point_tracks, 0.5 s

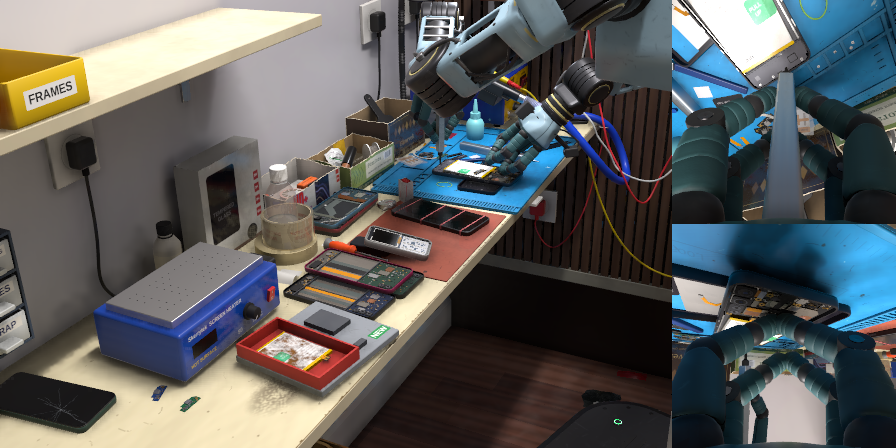R 306 -112 1647, -67 65 36, -7 43 -90, 0, tips 17 -9 128, 19 1 126, -19 6 130, -19 -4 129. L 195 -182 1704, 3 86 51, -91 23 -34, 7, tips 19 13 131, 19 -10 131, -19 -5 130, -19 5 130. Base. Camera 645, -5 -91 -42
0: (544.9, 119.8, 1.604)
1: (496.2, 161.7, 1.656)
2: (497.2, 165.6, 1.638)
3: (0.017, -0.009, 0.128)
4: (0.019, 0.001, 0.126)
5: (-0.019, 0.006, 0.130)
6: (-0.019, -0.004, 0.129)
10: (436.5, 71.6, 1.643)
11: (428.6, 131.2, 1.699)
12: (440.6, 128.5, 1.708)
13: (0.019, 0.013, 0.131)
14: (0.019, -0.010, 0.131)
15: (-0.019, -0.005, 0.130)
16: (-0.019, 0.005, 0.130)
base: (0.000, 0.000, 0.000)

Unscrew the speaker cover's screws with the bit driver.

0: (543.9, 124.2, 1.610)
1: (495.7, 166.2, 1.662)
2: (496.7, 170.1, 1.644)
3: (0.019, 0.002, 0.124)
4: (0.019, -0.012, 0.119)
5: (-0.019, -0.014, 0.118)
6: (-0.019, 0.014, 0.118)
10: (439.0, 71.7, 1.643)
11: (440.5, 129.6, 1.705)
12: (447.9, 131.6, 1.691)
13: (0.018, -0.003, 0.123)
14: (0.018, 0.015, 0.117)
15: (-0.019, 0.015, 0.117)
16: (-0.019, -0.015, 0.117)
